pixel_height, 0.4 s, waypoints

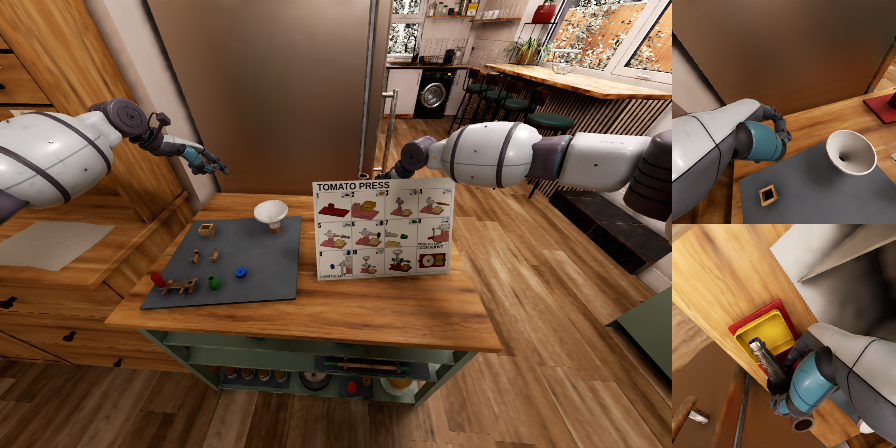R 162 464 745, -41 42 81, -3 88 -47, 33, tips 21 21 153, 21 95 155, 8 54 93. L -409 373 643, 36 92 -15, -1 -15 -99, 0, tips 45 -95 117, 41 -136 150, 7 -50 80. Base. Head -10 41. Camera 592, 0 65 76, 100 0 0

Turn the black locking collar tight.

R377188129500500500483t501513498i502485498m500500494 L210180219500500500500t500500501i500501500m500500500 B500500500
